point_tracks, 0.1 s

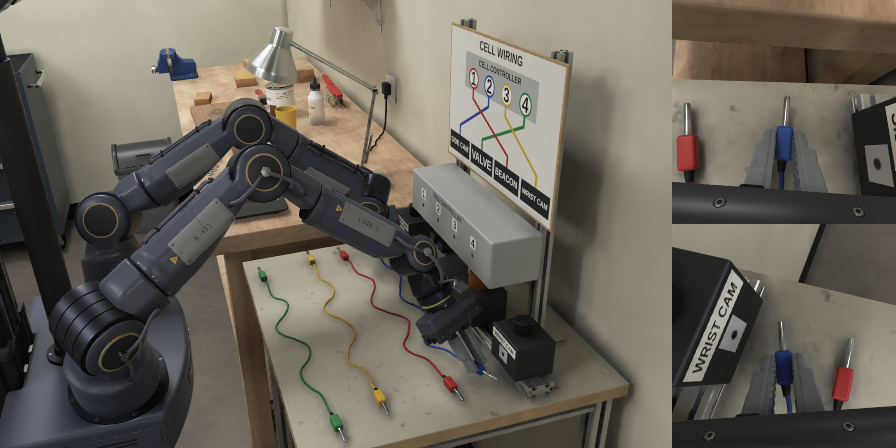R 249 247 1178, 51 86 7, -74 48 -48, 14. L 97 45 1624, 7 50 86, 97 -23 6, 14. Base. Camera 801, -5 -89 -45
0: (440.9, 304.1, 1.169)
1: (479.9, 355.6, 1.186)
2: (467.9, 366.5, 1.170)
10: (373.3, 216.4, 1.520)
11: (380.7, 239.4, 1.625)
12: (367.4, 242.6, 1.623)
base: (0.000, 0.000, 0.000)

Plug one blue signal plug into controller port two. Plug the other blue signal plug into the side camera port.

0: (426.7, 290.9, 1.163)
1: (464.7, 342.4, 1.184)
2: (458.5, 349.3, 1.172)
10: (366.9, 211.7, 1.514)
11: (375.6, 235.9, 1.616)
12: (367.4, 237.1, 1.617)
